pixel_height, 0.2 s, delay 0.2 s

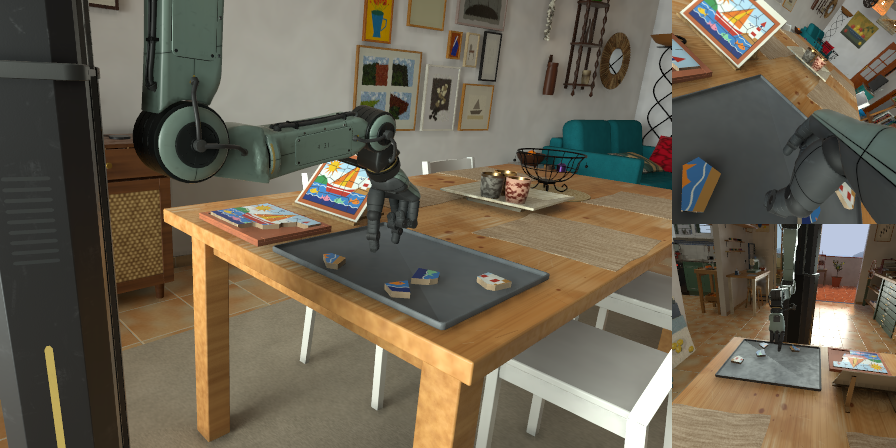R 119 303 975, -2 100 -2, 61 3 79, 40, tips 19 15 149, 19 97 150, 8 52 89, -13 49 80. Base. Camera 371, 1 27 96, 100 -5 0

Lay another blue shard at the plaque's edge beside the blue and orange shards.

R413249060502469498501t500500500i500500500m500500499r500500500 B500500500
